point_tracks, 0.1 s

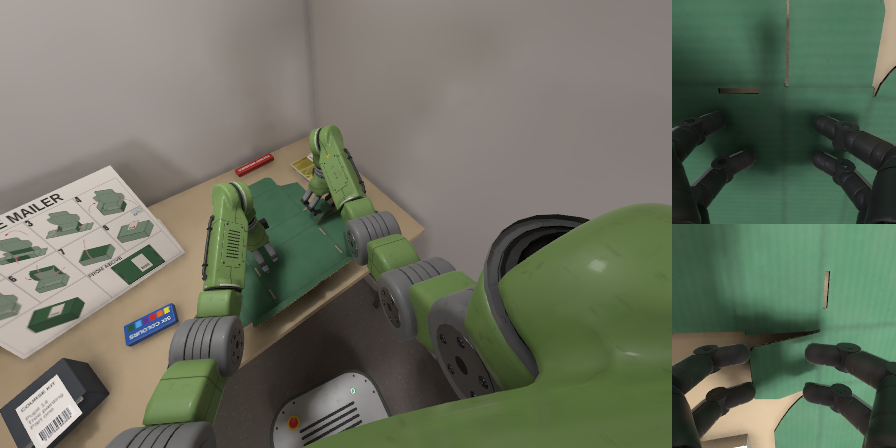R -47 -55 890, -9 64 76, -79 43 -45, 42, tips 18 -34 131, 18 24 128, -18 23 128, -18 -33 130. L -223 90 808, 6 58 81, -59 -64 49, 73, tips 19 31 141, 18 -57 143, -18 -34 142, -18 34 142. Base. Camera 718, 0 -59 -81
0: (323.1, 179.4, 0.799)
1: (328.5, 203.0, 0.904)
2: (313.7, 210.3, 0.877)
3: (0.018, -0.034, 0.131)
4: (0.018, 0.024, 0.128)
5: (-0.018, 0.023, 0.128)
6: (-0.018, -0.033, 0.130)
10: (249.8, 230.5, 0.710)
11: (255.7, 242.1, 0.831)
12: (269.5, 263.0, 0.785)
13: (0.019, 0.031, 0.141)
14: (0.018, -0.057, 0.143)
15: (-0.018, -0.034, 0.142)
16: (-0.018, 0.034, 0.142)
base: (0.000, 0.000, 0.000)

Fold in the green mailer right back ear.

0: (318.1, 178.4, 0.783)
1: (323.8, 203.0, 0.887)
2: (308.9, 210.1, 0.860)
3: (0.018, -0.029, 0.130)
4: (0.018, 0.027, 0.129)
5: (-0.018, 0.026, 0.129)
6: (-0.018, -0.028, 0.129)
10: (251.5, 236.9, 0.723)
11: (258.2, 247.8, 0.841)
12: (269.9, 265.3, 0.805)
13: (0.018, 0.036, 0.142)
14: (0.018, -0.045, 0.147)
base: (0.000, 0.000, 0.001)
